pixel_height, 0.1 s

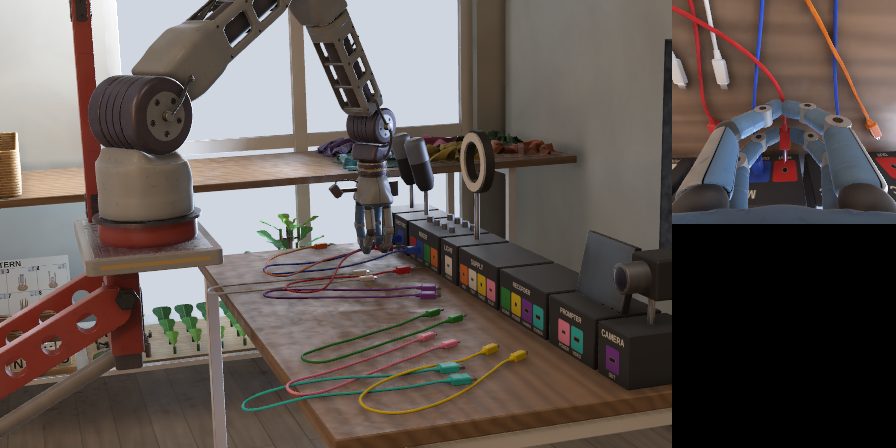R 63 491 2168, 0 100 1, -28 -1 96, 0, tips 19 -7 145, 18 4 142, -18 12 145, -18 -11 145. Base. Camera 527, -1 20 98, 100 3 0

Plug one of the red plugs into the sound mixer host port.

R375245037t499532477i500459466m500451460r500548459 B500500500
